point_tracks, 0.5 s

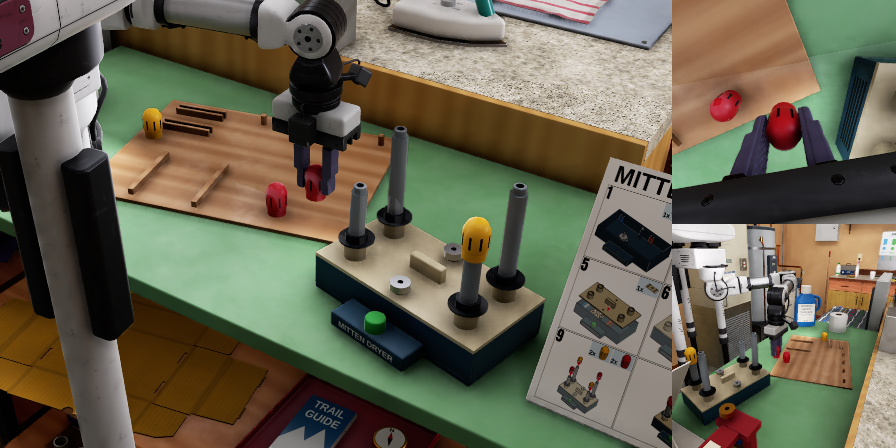R -28 -60 1293, -1 83 56, 86 29 -41, 30. Base. Camera 768, 2 -83 -56
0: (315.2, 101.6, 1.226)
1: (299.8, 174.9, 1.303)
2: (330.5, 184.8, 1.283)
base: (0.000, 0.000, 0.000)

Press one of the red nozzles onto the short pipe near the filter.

0: (339.9, 59.5, 1.114)
1: (331.4, 145.5, 1.185)
2: (345.0, 149.6, 1.177)
